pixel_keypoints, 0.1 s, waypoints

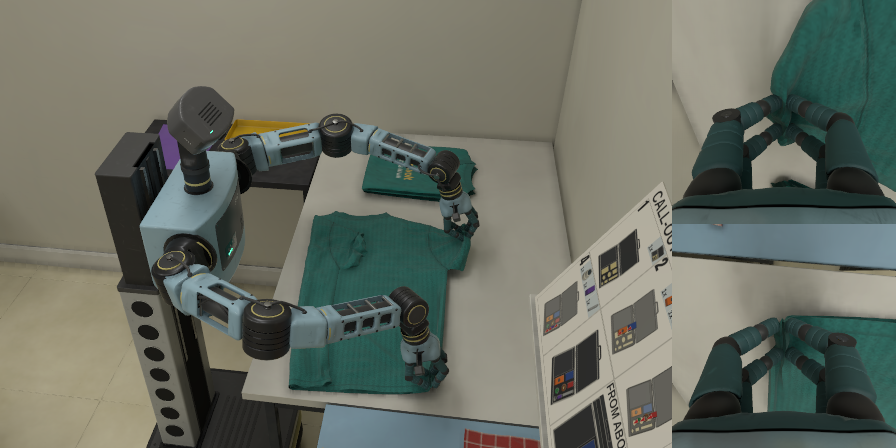R 210 344 1563, 28 78 56, -96 18 22, 2, tips 19 -10 129, 19 9 128, -19 8 129, -19 -8 129. L 353 24 1920, 34 77 54, -94 23 26, 0, tips 19 8 128, 19 -8 129, -19 -8 129, -19 8 128. Base. Camera 1270, -3 -79 -61

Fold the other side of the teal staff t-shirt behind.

R582675502597729503590730502t500522487i500469479m500468478r500531479 L618468506627520505631518506t500480488i500532478m500531478r500469479 B500500500
